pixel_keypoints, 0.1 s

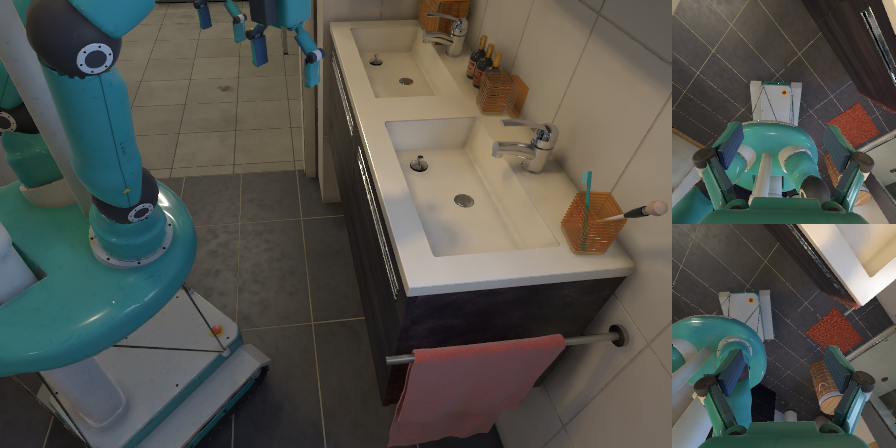R -78 -234 696, -2 70 71, 79 45 -42, 96. L -244 -410 962, -2 70 71, 79 45 -42, 96. Camera 1112, 2 -70 -71

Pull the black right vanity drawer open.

R444154501
